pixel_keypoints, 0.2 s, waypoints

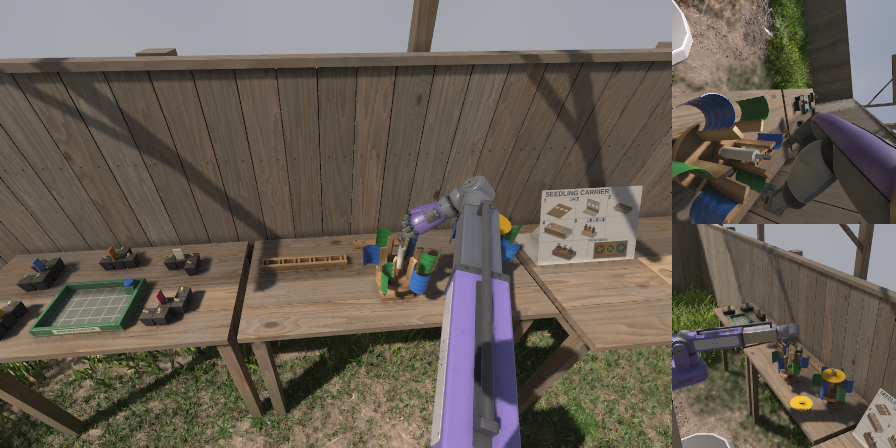R 234 31 907, -21 32 92, -89 32 -32, 37, tips 15 9 122, 16 85 123, 6 36 87, -9 32 78, -18 32 70. Base. Camera 875, 0 -78 -63

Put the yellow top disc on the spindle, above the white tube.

R612511469598520474584526483t500506500i499496500m500500500r500500500l500500500 B500500500
